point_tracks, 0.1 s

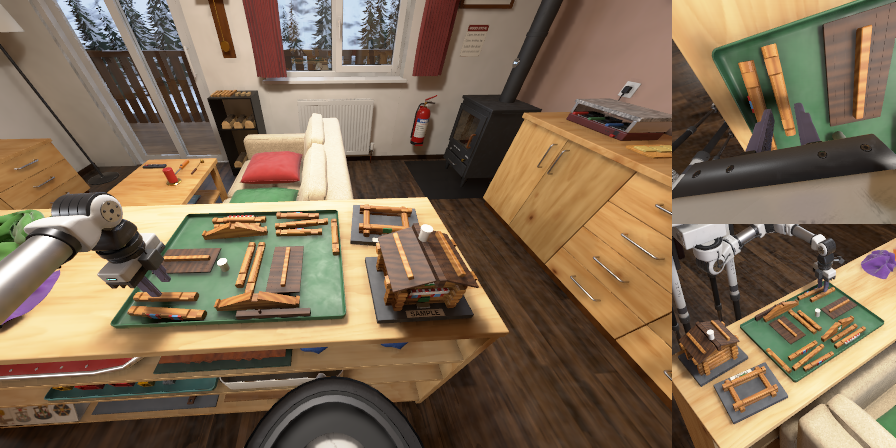R -422 145 535, 0 74 67, -1 -67 74, 30. Base. Camera 530, 0 -74 -67
0: (126.8, 250.9, 0.454)
1: (152.2, 293.4, 0.516)
2: (164.2, 275.1, 0.553)
base: (0.000, 0.000, 0.000)

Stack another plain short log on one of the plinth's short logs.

0: (124.7, 252.6, 0.454)
1: (150.0, 294.9, 0.516)
2: (162.2, 276.6, 0.553)
